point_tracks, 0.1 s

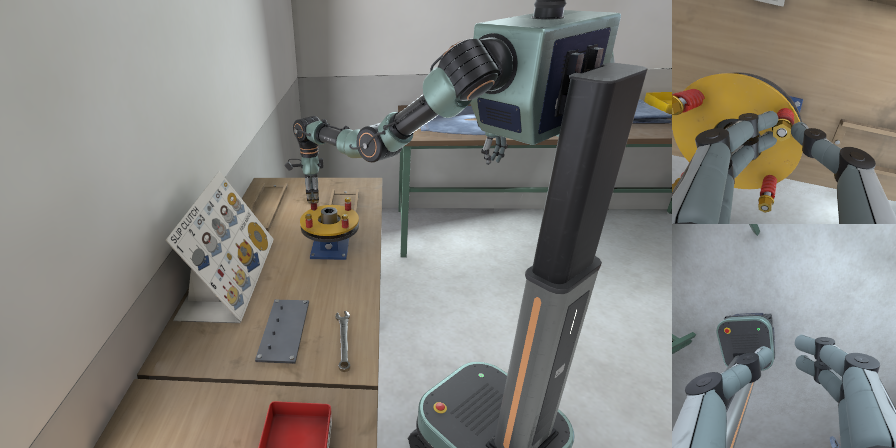R 567 -236 1674, 4 87 50, 79 -33 51, 22, tips 0 -20 145, 12 19 146, -12 19 147. L -77 -91 1558, 5 90 44, -5 -44 90, 13, tips 0 16 146, 12 -14 147, -12 -14 147. Base. Camera 1699, -4 -86 -50
0: (495.8, 125.6, 1.614)
1: (487.8, 159.2, 1.664)
2: (495.0, 156.2, 1.685)
3: (0.000, -0.020, 0.145)
4: (0.012, 0.019, 0.146)
5: (-0.012, 0.019, 0.147)
10: (309.3, 162.1, 1.505)
11: (312.0, 194.1, 1.573)
12: (312.1, 197.9, 1.543)
13: (0.000, 0.016, 0.146)
14: (0.012, -0.014, 0.147)
15: (-0.012, -0.014, 0.147)
base: (0.000, 0.000, 0.000)

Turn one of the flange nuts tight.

0: (495.8, 125.6, 1.614)
1: (487.8, 159.3, 1.664)
2: (495.0, 156.3, 1.685)
4: (0.012, 0.018, 0.146)
10: (309.4, 162.2, 1.505)
11: (312.2, 194.3, 1.572)
12: (312.1, 197.9, 1.544)
13: (0.000, 0.017, 0.146)
14: (0.012, -0.009, 0.147)
15: (-0.012, -0.013, 0.146)
